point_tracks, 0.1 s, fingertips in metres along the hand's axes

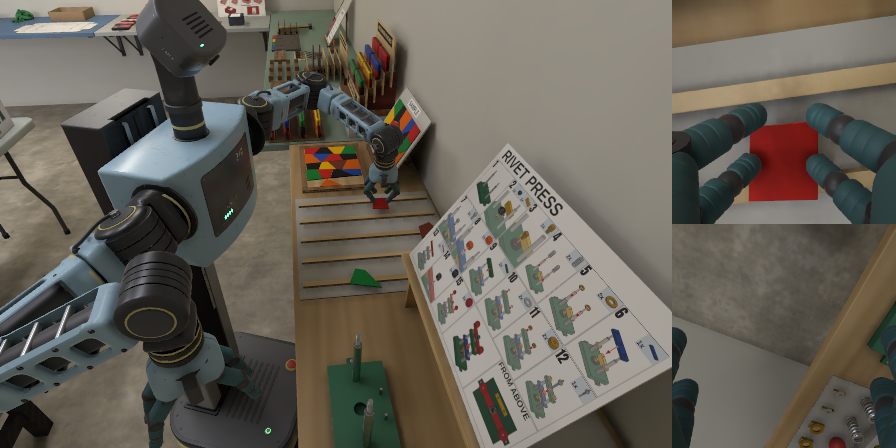R -180 242 524, 0 77 63, 87 -31 39, 112, tips 19 -66 131, 19 66 131, -19 66 131, -19 -66 131. L 141 -92 1218, 1 61 79, 100 2 -3, 22, tips 19 20 130, 19 -18 130, -19 -23 131, -19 23 131. Base. Camera 747, 0 -78 -63
0: (180.1, 351.6, 0.448)
1: (151.2, 426.5, 0.499)
2: (248.6, 378.8, 0.549)
3 thumb: (0.019, -0.066, 0.131)
4 index: (0.019, 0.066, 0.131)
5 middle: (-0.019, 0.066, 0.131)
6 ring: (-0.019, -0.066, 0.131)
10: (382.9, 166.2, 1.122)
11: (386.2, 193.9, 1.217)
12: (372.9, 193.6, 1.218)
13 thumb: (0.019, 0.020, 0.130)
14 index: (0.019, -0.018, 0.130)
15 middle: (-0.019, -0.023, 0.131)
16 ring: (-0.019, 0.023, 0.131)
base: (0.000, 0.000, 0.000)

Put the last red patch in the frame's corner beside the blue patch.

0: (179.8, 350.8, 0.449)
1: (151.0, 425.8, 0.499)
2: (248.3, 378.2, 0.550)
10: (372.6, 154.0, 1.173)
11: (376.0, 181.3, 1.269)
12: (363.4, 181.4, 1.269)
14 index: (0.019, -0.017, 0.130)
15 middle: (-0.019, -0.018, 0.130)
16 ring: (-0.019, 0.018, 0.130)
